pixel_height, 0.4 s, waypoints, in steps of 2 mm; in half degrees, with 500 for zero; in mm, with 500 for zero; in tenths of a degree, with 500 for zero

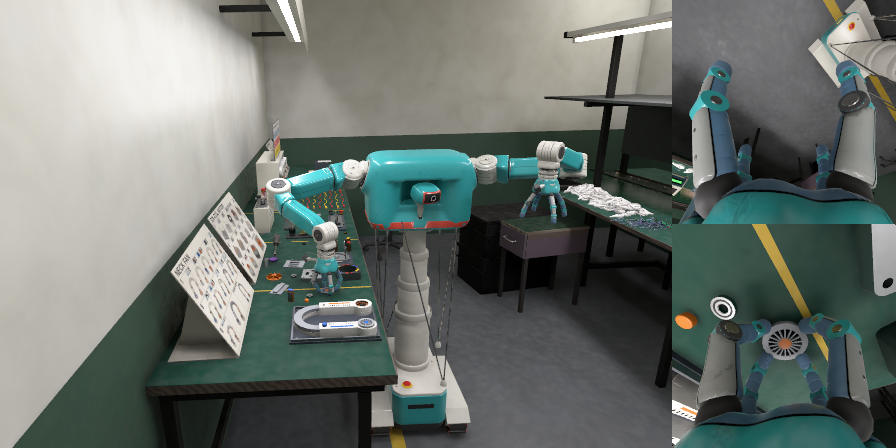R -47 704 1485, 0 100 0, 96 0 28, 43, tips 0 -28 123, 30 0 122, 0 29 123, -27 0 122. L 701 445 1501, 0 100 0, -100 0 -3, 126, tips 0 73 123, 73 0 123, 0 -73 123, -73 0 123. Base. Camera 1516, -1 30 96, 100 2 0

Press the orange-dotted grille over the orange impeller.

R326286411500500500485t500512496i489500497m500483494r514500495 L542213536t500500500 B500500500
